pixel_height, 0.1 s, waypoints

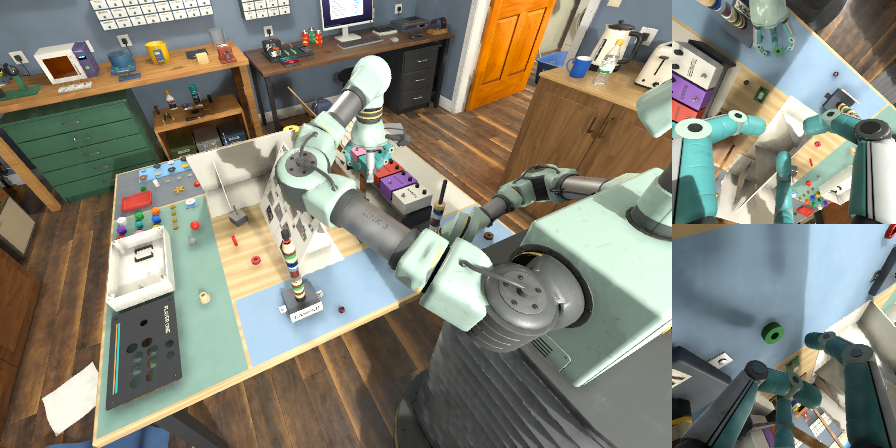R 168 804 654, -61 76 22, -72 -65 25, 50, tips 0 28 102, 31 17 147, -30 17 146. L 59 487 688, 0 100 0, 0 0 -100, 44, tips 0 31 132, 26 -15 132, -26 -15 132. Base. Camera 857, -4 70 71, 100 5 0

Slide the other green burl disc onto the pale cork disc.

R399262024500499500499t500500500i500499500m500500501 L367171370500500501500t500500500i500500500m500500500 B500500500
